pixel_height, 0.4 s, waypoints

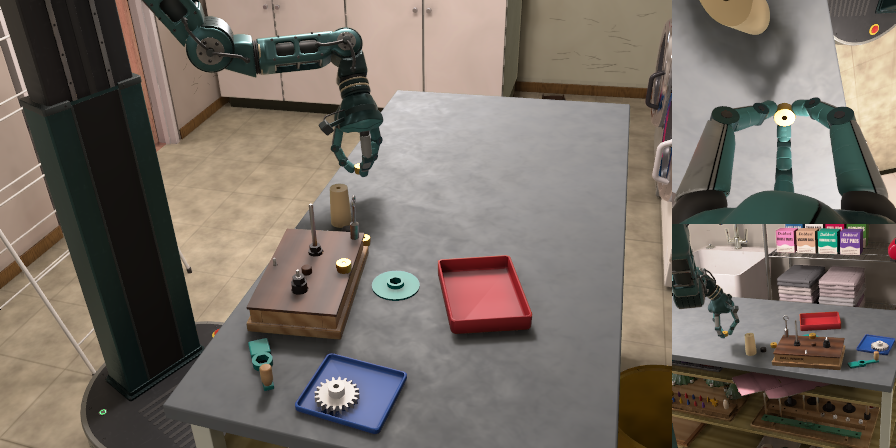R 3 675 1325, -1 100 0, -26 0 96, 21, tips 0 -18 152, 17 10 152, -16 9 151. Base. Camera 747, -4 52 85, 100 7 0

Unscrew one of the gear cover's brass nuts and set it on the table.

R363186017501504499485t499509496i487495494m511493494 B500500500
